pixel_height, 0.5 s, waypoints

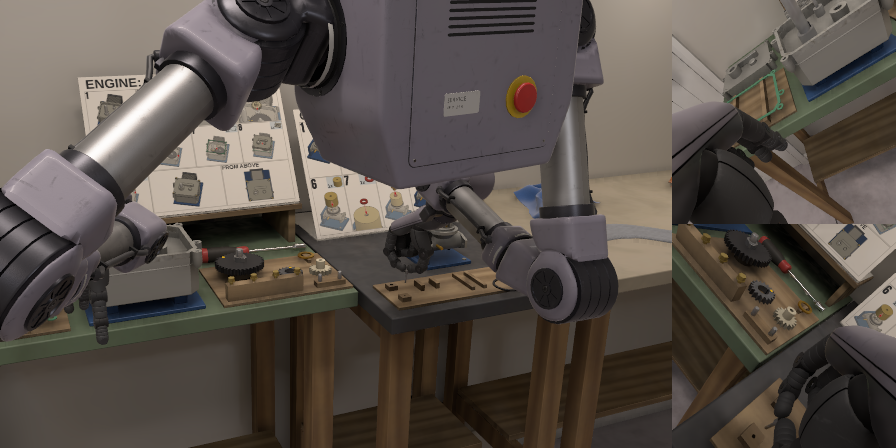R 138 543 1323, -1 100 -1, -68 0 74, 0, tips 15 38 109, 21 53 110, 5 44 66, -12 41 59, -27 39 54. L -329 479 981, 0 100 0, 55 0 -83, 96, tips 15 12 123, 26 -105 124, 5 -106 125, -16 -106 122, -40 -102 103. Base. Camera 597, 1 32 95, 100 -2 0

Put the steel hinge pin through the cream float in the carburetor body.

R424251077469508517500t501504498i500497498m500500500r500500500l500500500 L088318117 B500500500
